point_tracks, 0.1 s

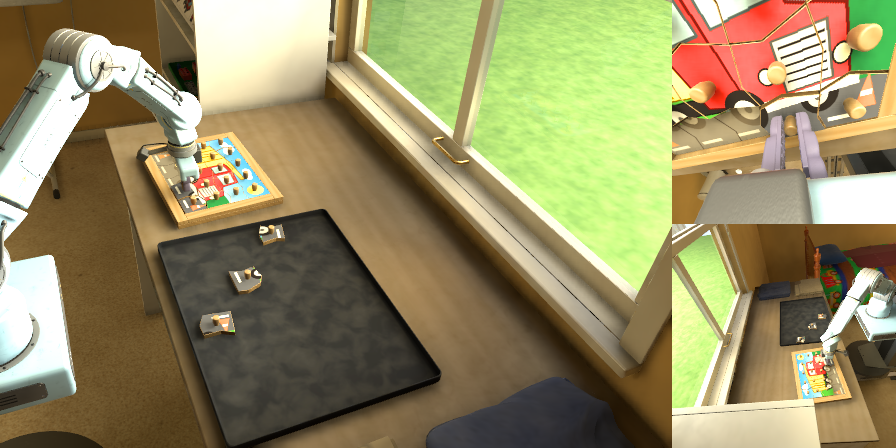R -373 -103 1545, -7 79 61, 40 58 -71, 13. Base. Camera 1689, 7 -79 -61
0: (180.3, 139.1, 1.472)
1: (182.6, 177.8, 1.557)
2: (185.6, 185.0, 1.534)
base: (0.000, 0.000, 0.000)

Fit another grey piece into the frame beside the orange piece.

0: (180.5, 140.2, 1.473)
1: (182.9, 179.3, 1.556)
2: (185.6, 185.6, 1.536)
